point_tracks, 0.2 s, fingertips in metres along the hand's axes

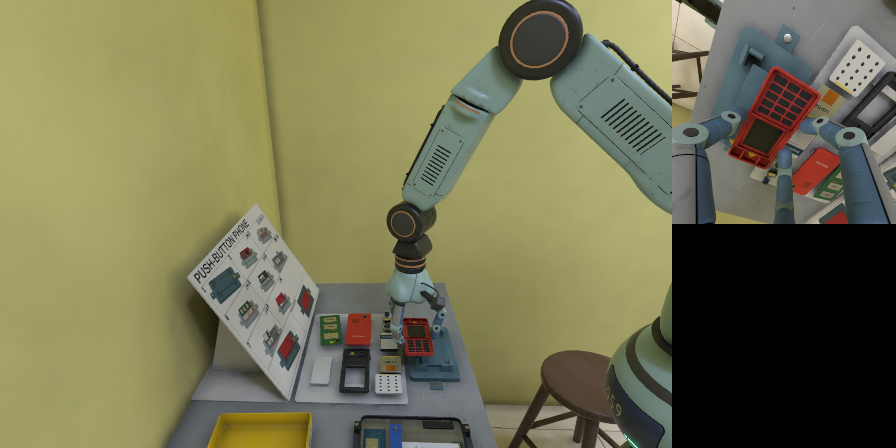R 150 225 865, 3 94 34, -100 0 9, 56, tips 0 -53 147, 23 15 147, -23 14 147. Base. Camera 573, -6 -94 -34
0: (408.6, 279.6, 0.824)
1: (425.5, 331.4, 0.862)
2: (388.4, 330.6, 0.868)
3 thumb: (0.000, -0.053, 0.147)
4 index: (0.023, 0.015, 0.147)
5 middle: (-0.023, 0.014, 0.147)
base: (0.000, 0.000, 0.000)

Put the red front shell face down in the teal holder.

0: (420.3, 282.3, 0.831)
1: (433.2, 333.3, 0.870)
2: (403.5, 332.8, 0.876)
3 thumb: (0.000, -0.048, 0.147)
4 index: (0.023, 0.013, 0.146)
5 middle: (-0.022, 0.011, 0.146)
